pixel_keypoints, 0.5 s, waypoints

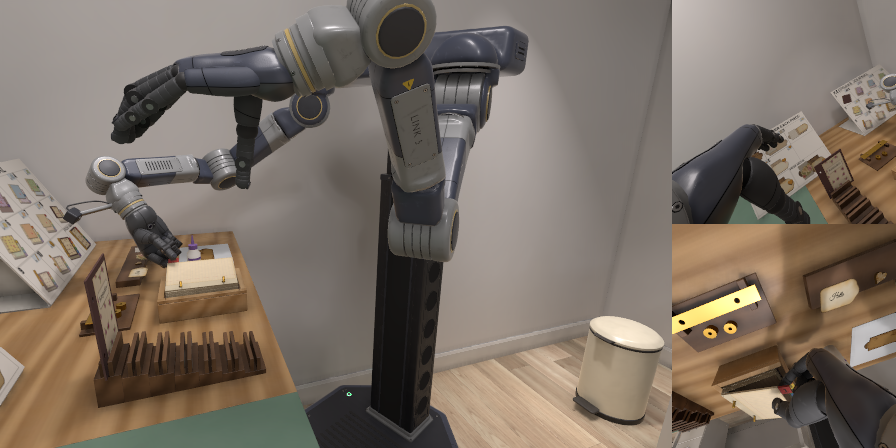R -348 76 806, 82 43 -38, -8 75 66, 4, tips 15 33 124, 16 61 126, 6 44 73, -10 41 64, -22 40 57. L -152 -74 398, -48 79 38, 87 40 27, 96, tips 15 12 123, 21 -106 124, 4 -106 125, -13 -107 122, -28 -104 102. Base. Camera 371, 2 -97 -25

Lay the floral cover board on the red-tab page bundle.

R292509519325541523327549517t500500500i500500500m500500501r500499502l500499502 B500500500
